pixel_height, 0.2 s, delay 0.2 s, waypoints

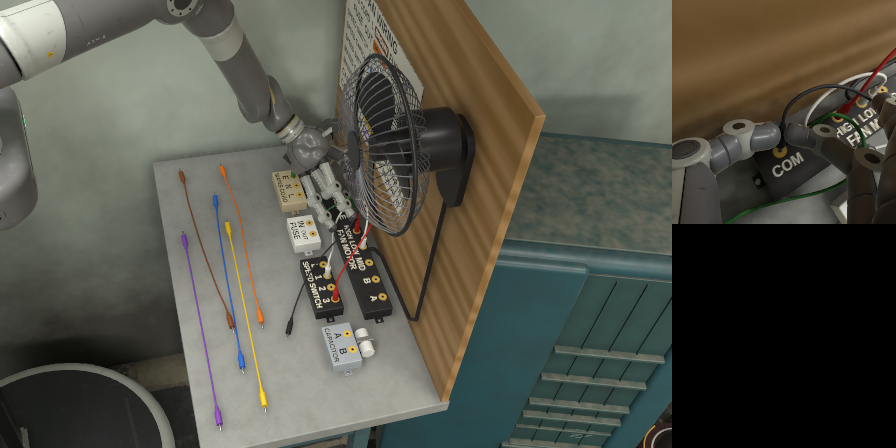R 112 1146 1177, 73 63 -26, -30 -5 -95, 2, tips 0 -16 159, 30 94 176, 0 10 162, -30 94 176. Base. Camera 1211, 5 73 68, 100 -7 0

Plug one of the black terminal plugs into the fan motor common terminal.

R345190059510501518498t500513492i500500501m500479486r500500500 B500500500
